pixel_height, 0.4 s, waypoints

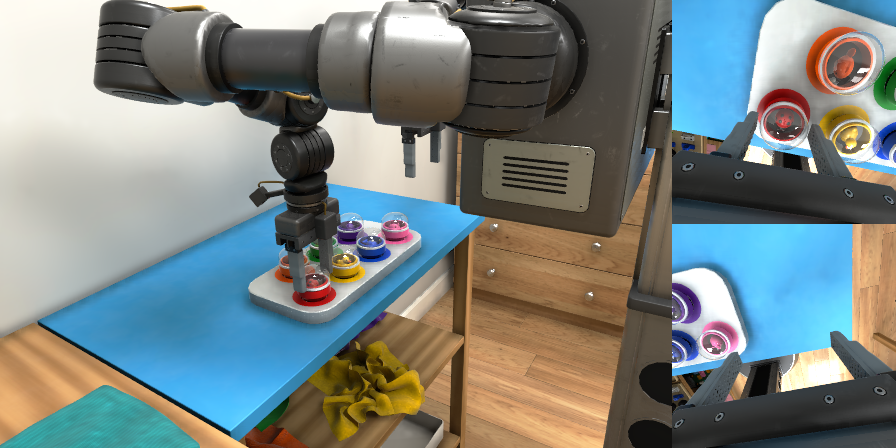R 169 333 1108, 0 100 0, 57 0 82, 110. L -62 413 776, 0 100 0, 57 0 82, 63. Base. Camera 475, -2 39 92, 100 6 0

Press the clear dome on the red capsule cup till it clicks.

R422163142 L312265079500500500507 B500500500
